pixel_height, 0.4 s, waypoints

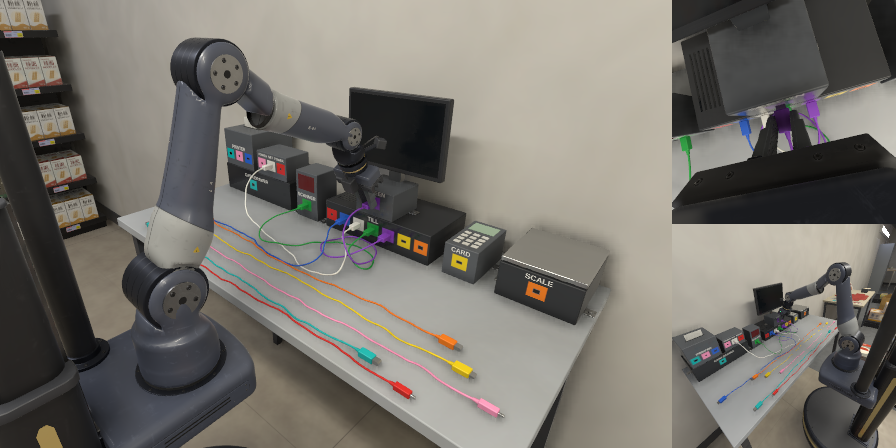R 82 417 989, 31 88 35, 74 1 -67, 20. Base. Camera 551, 0 44 90, 100 0 0

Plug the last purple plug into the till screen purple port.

R372199136500500500480 B500500500
